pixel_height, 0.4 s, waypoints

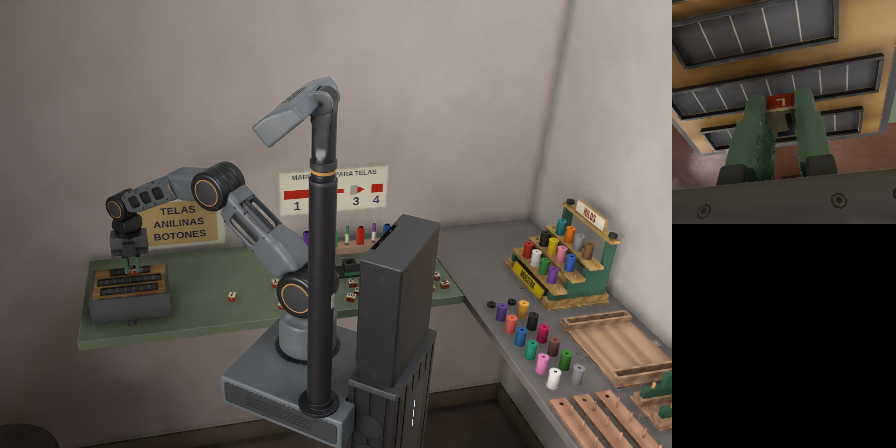R -531 973 1561, 0 100 -1, 97 0 23, 18. Base. Camera 1095, 1 47 88, 100 -3 0

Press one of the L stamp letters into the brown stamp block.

R132270107500499500482 B500500500
